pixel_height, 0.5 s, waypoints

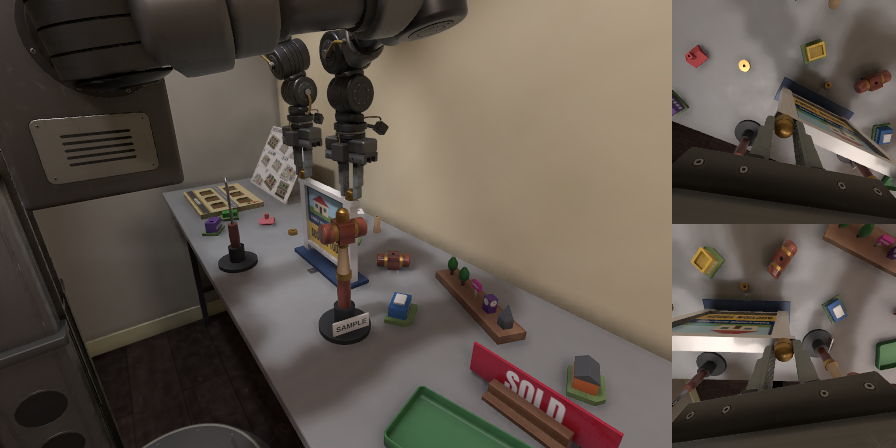R 28 243 759, 0 100 0, 73 0 -68, 26. L -96 244 955, 0 100 1, 72 1 -70, 26. Camera 489, -1 39 92, 100 3 0

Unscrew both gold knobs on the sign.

R350191246500358500474 L303171245499358499474
